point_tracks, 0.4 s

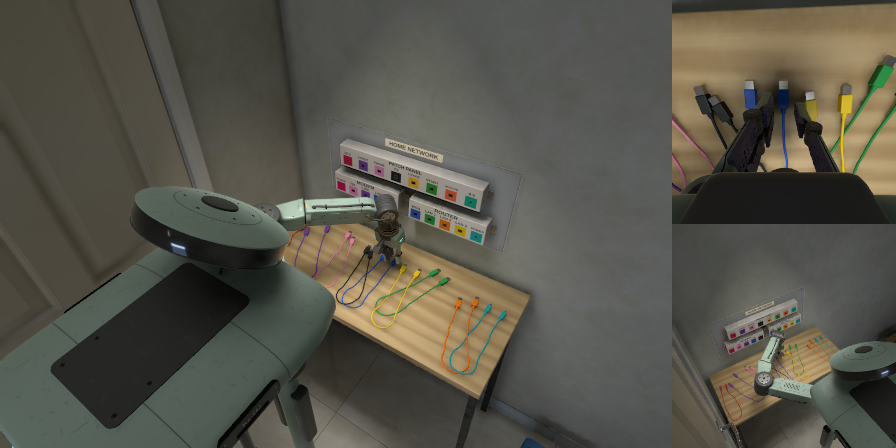R 196 112 1515, 19 64 75, 78 37 -51, 27. Base. Camera 1123, -6 -76 -65
0: (388.9, 234.0, 1.425)
1: (386.7, 253.0, 1.526)
2: (398.2, 258.5, 1.503)
base: (0.000, 0.000, 0.000)

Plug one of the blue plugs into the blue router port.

0: (388.8, 238.8, 1.438)
1: (386.6, 257.3, 1.540)
2: (398.0, 262.8, 1.516)
